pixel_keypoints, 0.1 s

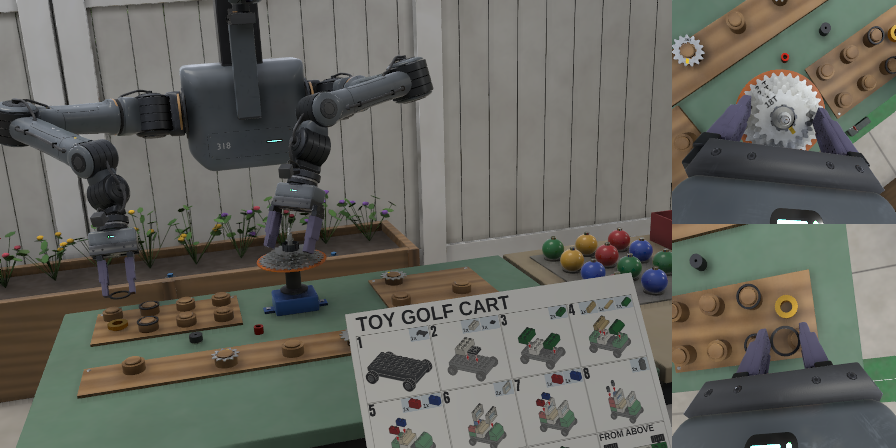R -448 135 1493, 17 96 -21, -97 13 -20, 42. L -95 41 1477, -20 97 -14, -84 -10 53, 88. Base. Camera 581, -6 -96 -28

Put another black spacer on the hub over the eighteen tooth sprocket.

R297492495316573496290578496 L465444500
